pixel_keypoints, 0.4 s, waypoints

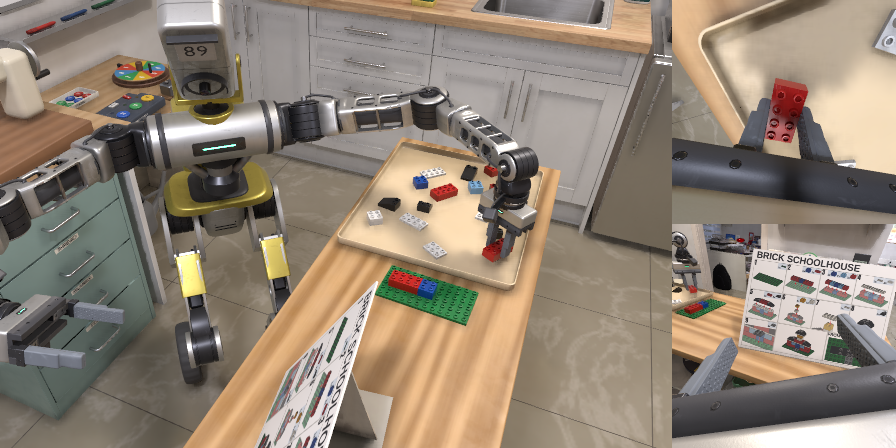R -335 157 780, 99 12 -3, -7 32 -95, 110. L 353 50 1212, -1 79 61, -59 -50 64, 31. Base. Camera 818, 1 -79 -61

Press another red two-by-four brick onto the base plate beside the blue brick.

R179649500 L660462447647528444652538458 B500500500
